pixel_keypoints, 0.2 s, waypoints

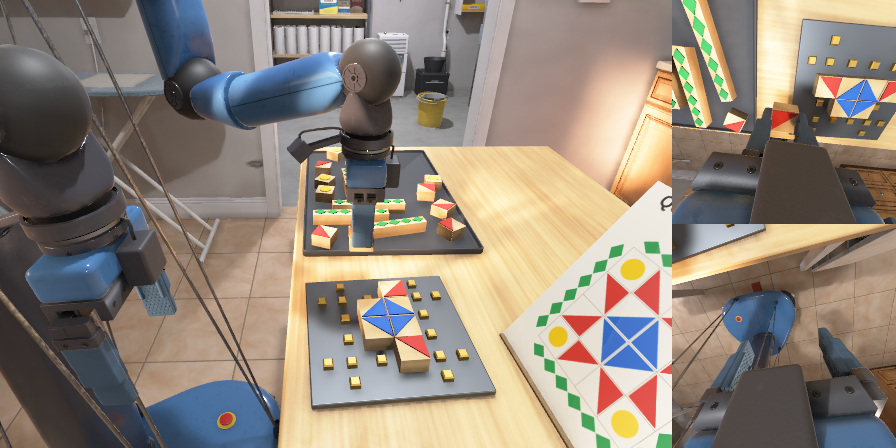R -185 112 385, 9 85 52, 2 52 -85, 94. L 38 10 601, -1 85 52, -1 52 -85, 34. Base. Camera 406, 1 -85 -52

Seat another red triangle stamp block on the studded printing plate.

R254518500 L520420419518553434516527421 B500500500
